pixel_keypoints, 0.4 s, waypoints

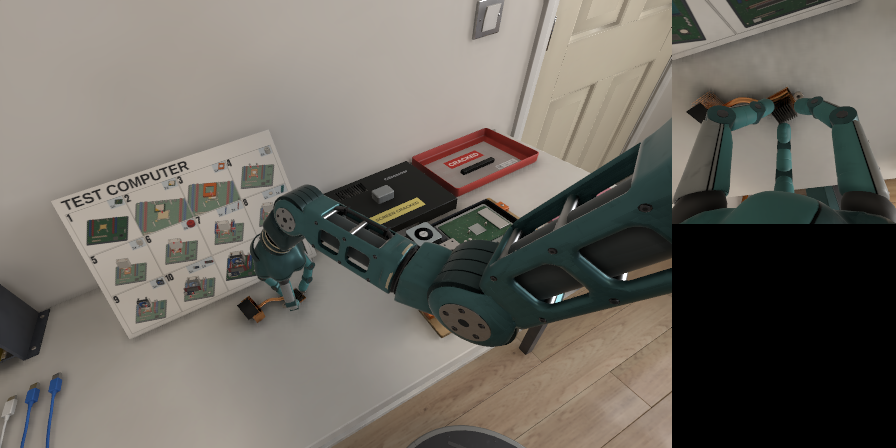R -88 140 660, 13 73 67, 94 12 -31, 29, tips 0 -23 152, 20 12 153, -20 11 153. Base. Camera 559, -13 -73 -67

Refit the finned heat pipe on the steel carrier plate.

R442544506452601499462604510t500527485i468481478m533481477 B500500500
